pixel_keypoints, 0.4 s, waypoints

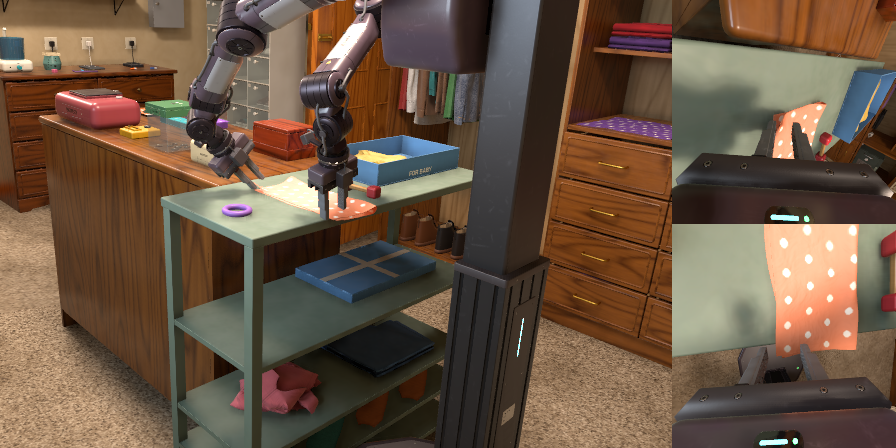R -6 -35 1430, 0 81 59, 69 -42 58, 46. L -204 -111 1609, 53 59 60, 56 -78 28, 22. Base. Camera 1362, 5 -94 -33

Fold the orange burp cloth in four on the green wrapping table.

R498391488487470488509451491 L385370484422407486409431484 B500500500
